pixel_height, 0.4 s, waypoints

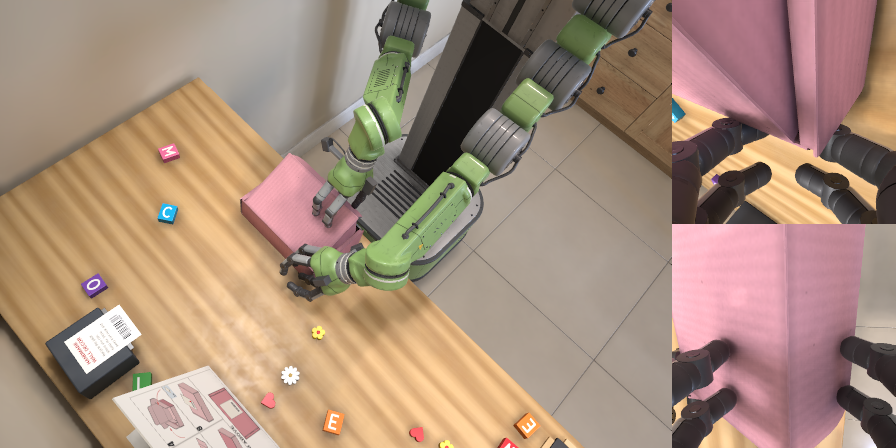R 132 1022 553, -17 97 -16, 69 23 68, 70, tips 18 -42 147, 18 44 147, -18 44 147, -18 -42 147. L 51 1080 421, -61 77 20, 48 56 -68, 16, tips 18 16 147, 18 -16 146, -18 -16 147, -18 16 146. Base. Camera 1140, 11 89 45, 99 -13 0

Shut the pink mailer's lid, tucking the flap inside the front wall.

R327215112509500491486t500501500i500499500m500498500r500501500 L294273058500500500501t500500500i500499501m500500499r500500500 B500500500
